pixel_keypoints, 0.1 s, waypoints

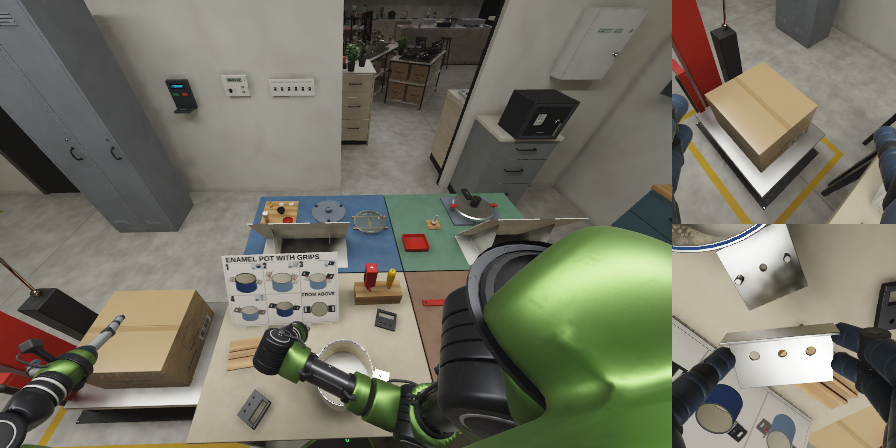R -132 398 764, -12 66 74, -54 58 -61, 67, tips 0 -43 145, 12 41 146, -12 41 146. L -581 271 551, -59 -6 80, 71 -50 49, 126, tips 0 75 145, 12 -74 147, -12 -74 147. Base. Camera 1848, 0 -71 -71

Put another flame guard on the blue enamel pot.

R463670484471674479462710482t500512499i500491499m500491499 L230720499 B500500500
